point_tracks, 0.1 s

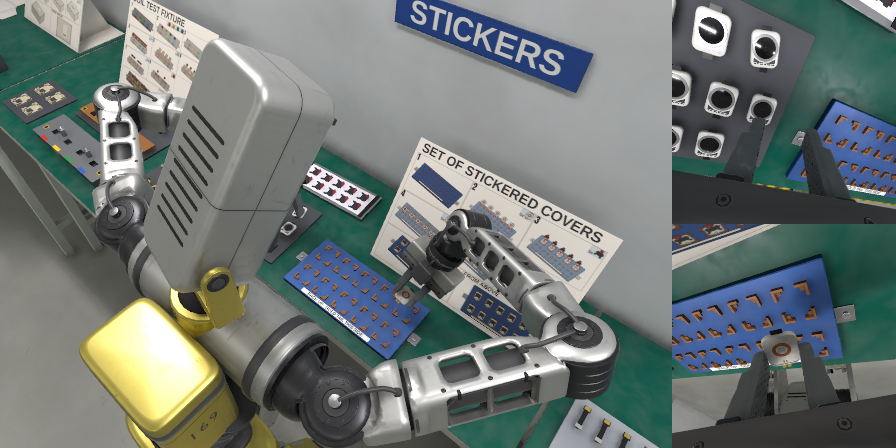R 141 142 948, -43 65 63, 62 72 -31, 29. L -105 -34 1099, 19 75 64, 86 20 -48, 36. Base. Camera 899, 0 -65 -76
0: (438.5, 257.6, 0.872)
1: (396.8, 284.0, 0.955)
2: (412.9, 302.5, 0.940)
10: (276.8, 166.2, 1.022)
11: (300.1, 210.6, 1.086)
12: (280.8, 206.3, 1.112)
base: (0.000, 0.000, 0.000)

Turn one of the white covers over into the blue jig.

0: (432.7, 258.1, 0.890)
1: (398.4, 291.1, 0.971)
2: (415.7, 306.4, 0.953)
10: (281.7, 171.9, 1.032)
11: (299.4, 214.8, 1.106)
12: (280.7, 207.1, 1.130)
